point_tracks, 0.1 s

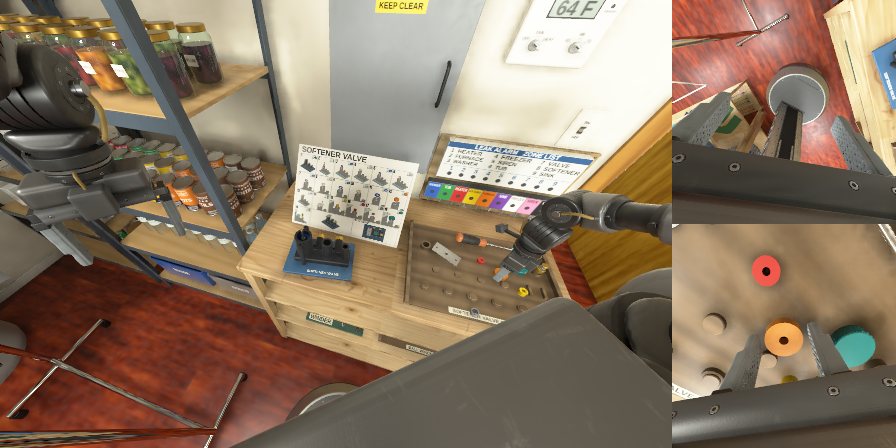R 539 156 727, 1 67 75, 78 -47 41, 50. L -316 26 353, -7 76 65, 82 -33 47, 110. Head -20 48. Camera 1512, 0 -67 -74
0: (524.1, 249.8, 0.638)
1: (495.9, 277.3, 0.712)
2: (506.1, 265.2, 0.741)
10: (83.6, 170.4, 0.275)
11: (181.3, 225.5, 0.384)
12: (78.4, 256.1, 0.323)
head: (-0.349, 0.838)

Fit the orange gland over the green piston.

0: (524.1, 249.8, 0.638)
1: (495.7, 277.2, 0.713)
2: (506.1, 265.3, 0.742)
10: (83.4, 170.5, 0.275)
11: (181.2, 225.6, 0.384)
12: (78.3, 256.2, 0.323)
